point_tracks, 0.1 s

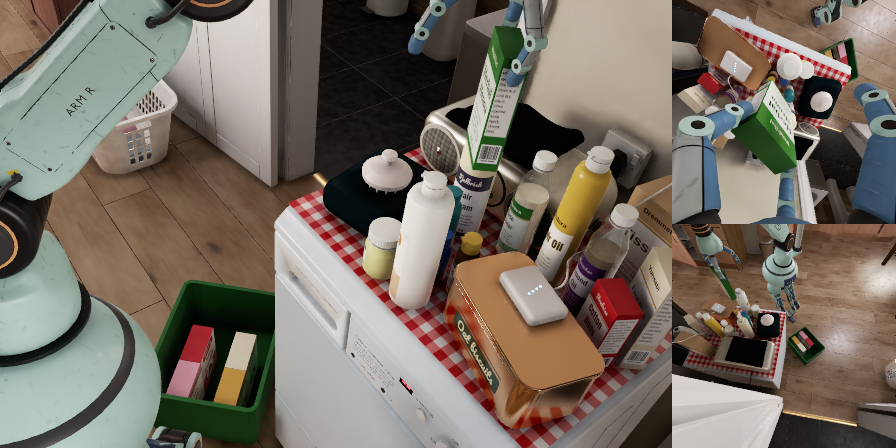R 183 -203 737, -7 72 69, -44 -64 63, 112, tips 0 -48 148, 76 44 142, -46 32 148. Camera 1629, 7 -72 -69
0: (516.1, -51.0, 0.654)
1: (523.7, 80.2, 0.696)
2: (457.7, 27.6, 0.778)
3: (0.000, -0.048, 0.148)
4: (0.076, 0.044, 0.142)
5: (-0.046, 0.032, 0.148)

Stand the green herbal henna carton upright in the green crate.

0: (500.7, -52.8, 0.666)
1: (504.4, 72.9, 0.714)
2: (448.6, 26.8, 0.786)
3: (0.000, -0.037, 0.146)
5: (-0.037, 0.020, 0.147)
